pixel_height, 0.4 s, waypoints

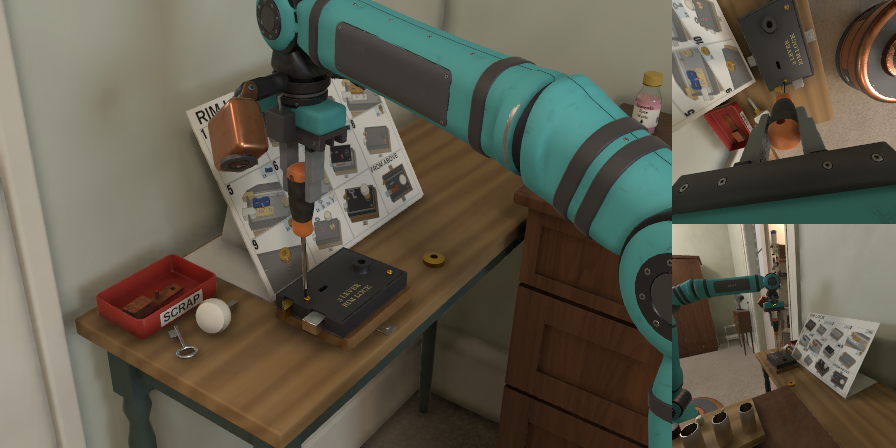R -40 497 961, -1 100 0, 71 1 -70, 31. Base. Camera 725, 0 50 87, 100 -1 0

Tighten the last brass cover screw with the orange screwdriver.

R304189223500402499469 B500500500
